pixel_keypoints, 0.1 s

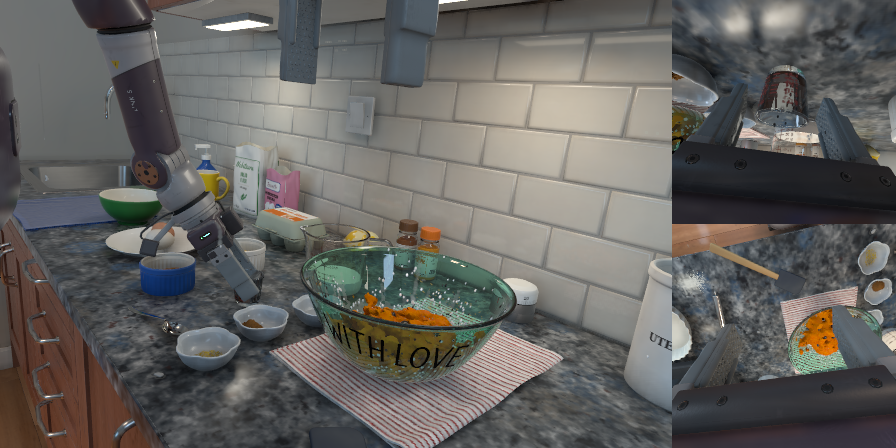R 6 -106 310, -8 97 25, -65 -24 72, 94. L -143 91 742, 50 80 32, -19 -26 95, 72. Camera 322, 8 -97 -25

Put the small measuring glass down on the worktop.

R524073499572262500459264500 L356468486402546487401576485
